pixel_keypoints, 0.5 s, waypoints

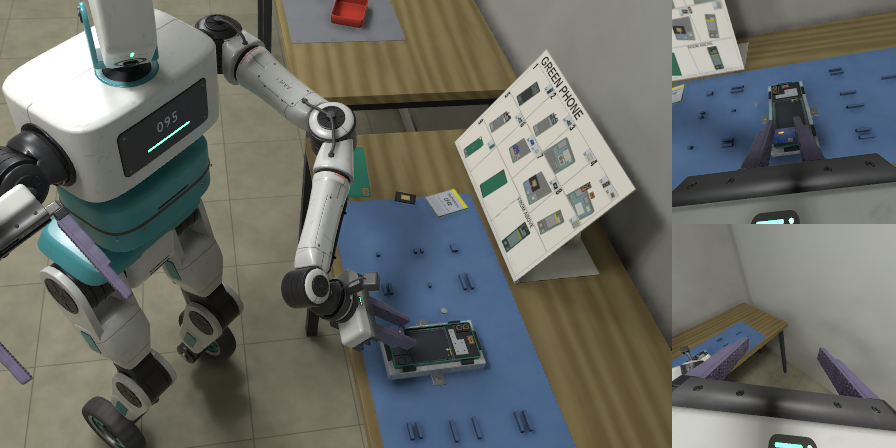R -300 122 758, 65 76 7, -69 63 -37, 128. L 126 198 1217, 67 37 64, 17 76 -63, 37. Base. Camera 1102, 9 -65 -75

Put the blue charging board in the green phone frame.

R167539500290593500183725500 L525637502571683503564647500 B500500500
